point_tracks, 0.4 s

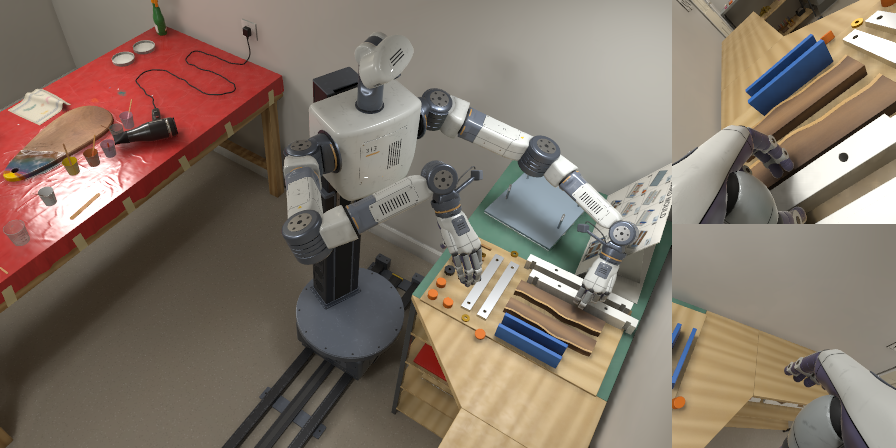R 294 88 1373, -1 67 74, 53 63 -57, 96, tips 15 -12 123, 21 106 124, 4 106 125, -13 107 122, -28 104 102. L 727 213 1703, -1 67 74, 57 -61 55, 39, tips 15 -20 124, 24 -73 125, 7 -74 125, -10 -41 66, -21 -39 60. Base. Camera 2296, 1 -67 -74
0: (468.0, 226.2, 1.284)
1: (443.6, 244.0, 1.406)
2: (475.3, 276.7, 1.340)
3: (0.015, -0.012, 0.123)
4: (0.021, 0.106, 0.124)
5: (0.004, 0.106, 0.125)
6: (-0.013, 0.107, 0.122)
7: (-0.028, 0.104, 0.102)
10: (596.1, 270.5, 1.614)
11: (585.5, 288.7, 1.719)
12: (578.7, 302.2, 1.687)
13: (0.015, -0.020, 0.124)
14: (0.024, -0.073, 0.125)
15: (0.007, -0.074, 0.125)
16: (-0.010, -0.041, 0.066)
17: (-0.021, -0.039, 0.060)
base: (0.000, 0.000, 0.000)

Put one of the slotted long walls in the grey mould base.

0: (468.0, 226.2, 1.284)
1: (443.6, 243.9, 1.406)
2: (475.3, 276.7, 1.340)
10: (594.9, 272.6, 1.620)
11: (584.4, 290.5, 1.726)
12: (577.6, 304.1, 1.693)
13: (0.015, -0.020, 0.125)
16: (-0.010, -0.040, 0.066)
